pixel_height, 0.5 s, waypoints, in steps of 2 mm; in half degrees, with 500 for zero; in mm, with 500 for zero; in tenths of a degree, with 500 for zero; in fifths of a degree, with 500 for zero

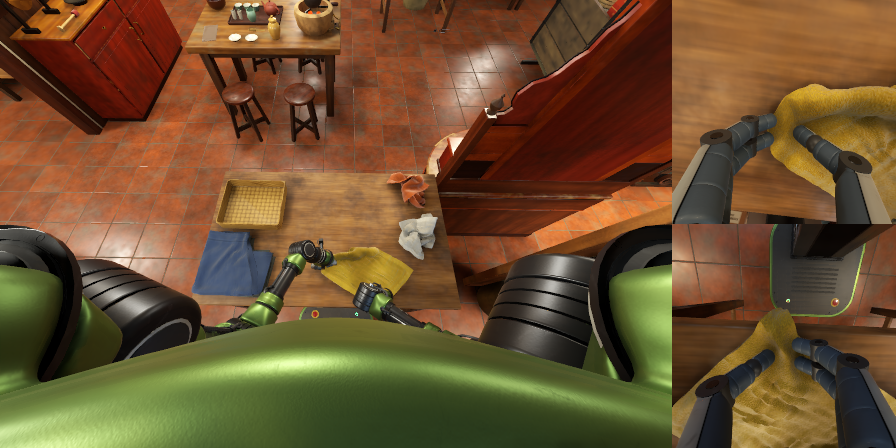R 166 994 92, -2 100 0, -99 -2 -13, 19, tips 0 -19 145, 12 17 147, -12 18 146. L -55 994 243, -2 100 0, 100 2 4, 19, tips 0 19 145, 12 -16 147, -12 -18 146. Base. Head 0 66. Camera 1813, 0 91 41, 100 0 0

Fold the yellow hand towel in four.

R374299409500500500485t500508500i500491500m500492500 L323265408500500500481t500491500i500509500m500507500 B500500500 E501500
